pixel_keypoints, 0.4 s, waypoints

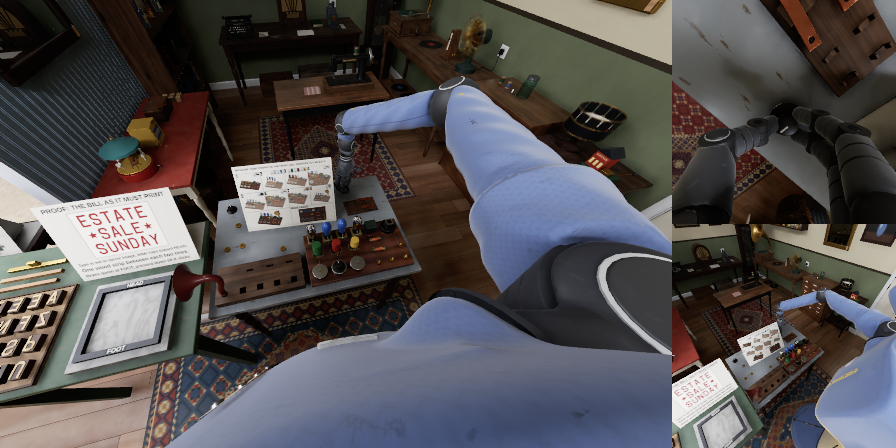R 49 -201 1185, 1 58 82, -55 69 -48, 15, tips 0 -17 176, 15 20 177, -15 20 177. Base. Head -20 54. Camera 889, 0 -58 -82

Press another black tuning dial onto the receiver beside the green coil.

R514417420514443424511447430t500529485i500477490m500476490 B500500500
